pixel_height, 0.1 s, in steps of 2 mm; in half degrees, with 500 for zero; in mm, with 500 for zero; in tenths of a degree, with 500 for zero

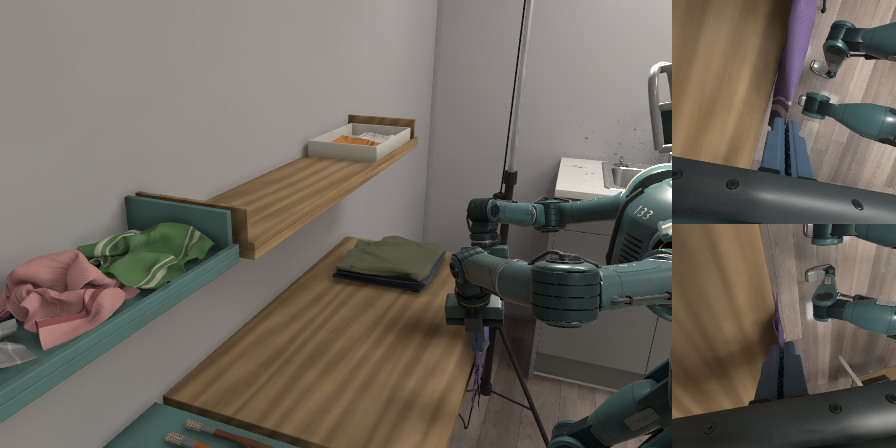R 376 623 1240, 6 95 -29, 94 -15 -31, 3. L 302 624 1013, 21 95 21, 94 -14 -31, 3. Base. Camera 1509, 0 33 94, 100 -1 0

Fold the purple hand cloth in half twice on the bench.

R477296439500497499503 L471346439500497499503
